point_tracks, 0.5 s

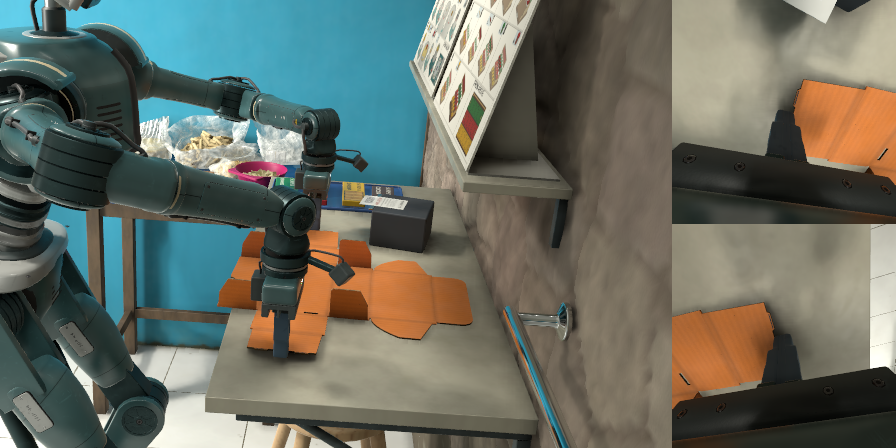R -79 179 1173, -7 94 33, -7 33 -94, 0. L -43 1 1656, -7 93 35, -7 35 -94, 0. Base. Camera 603, 7 -93 -35
0: (283.9, 270.1, 1.133)
1: (281.0, 343.3, 1.182)
2: (279.1, 349.9, 1.163)
10: (317.4, 167.2, 1.613)
11: (313.5, 225.2, 1.646)
12: (314.4, 221.8, 1.665)
base: (0.000, 0.000, 0.000)

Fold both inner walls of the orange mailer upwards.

0: (284.0, 276.7, 1.138)
1: (280.9, 349.0, 1.188)
2: (279.0, 355.8, 1.169)
10: (316.8, 172.7, 1.616)
11: (312.9, 230.6, 1.648)
12: (313.8, 227.2, 1.667)
